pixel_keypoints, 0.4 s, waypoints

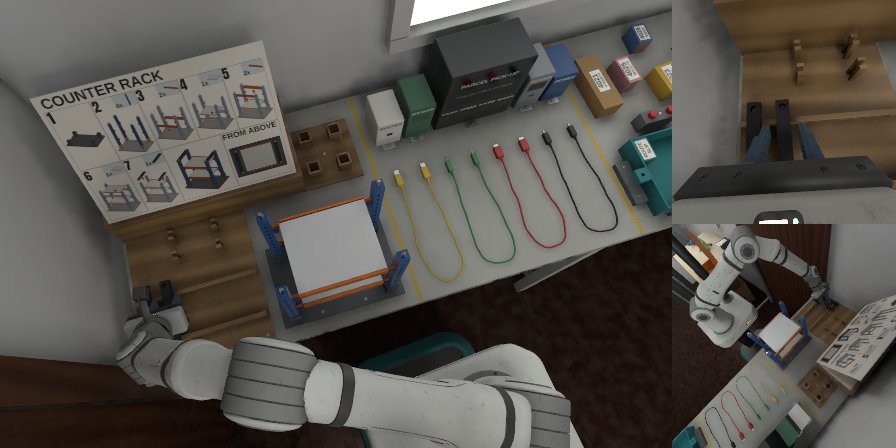R -366 172 1045, -16 -26 95, 96 -27 9, 38. Camera 1894, -1 -32 -95

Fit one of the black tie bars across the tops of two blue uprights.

R323654518319621516346611516
